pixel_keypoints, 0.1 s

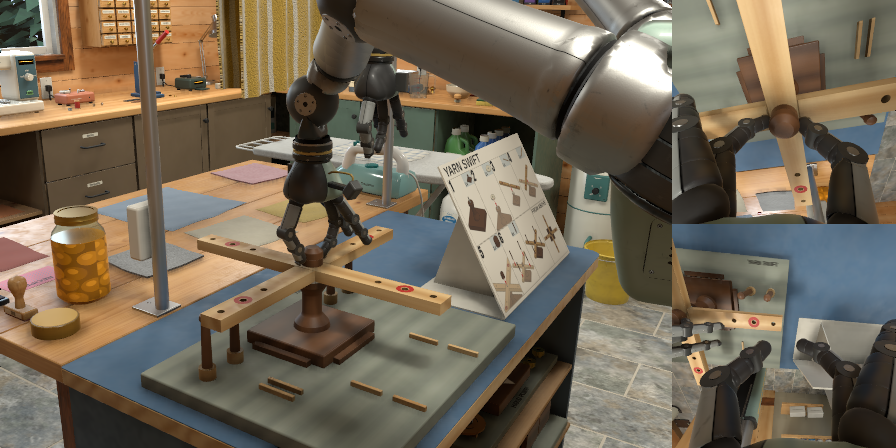R 68 -141 1240, -2 95 31, 40 -28 87, 28, tips 0 -24 145, 23 102 130, 0 22 146, -23 101 130. L -37 42 1078, -1 95 31, -75 19 -63, 27, tips 0 23 144, 23 -95 135, 0 -21 146, -23 -97 133. Base. Camera 548, 2 -95 -31

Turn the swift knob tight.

R539281500532386498542377502t500500500i500502499m500501500r500502498 L476428499466541509486538488t500483493i500506504m500526489r500507505 B500500500
